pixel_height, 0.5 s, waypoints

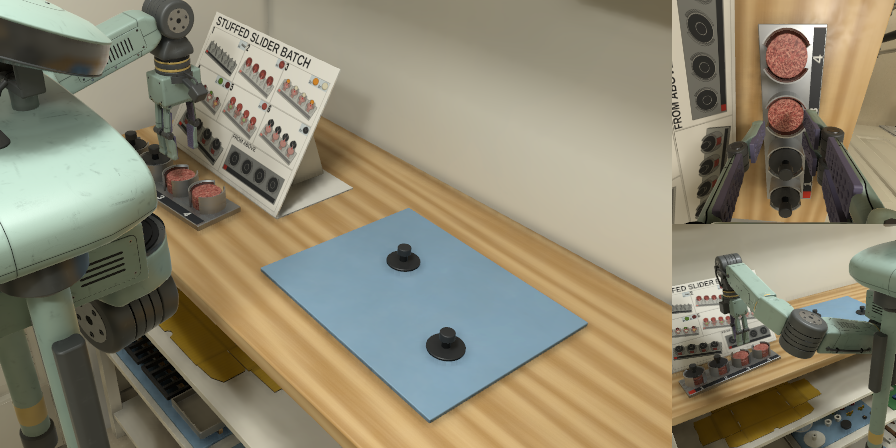R -282 643 1268, 0 100 1, -70 0 -71, 42. Base. Camera 757, 1 54 84, 100 -2 0

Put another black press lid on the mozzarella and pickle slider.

R259176115499500499500
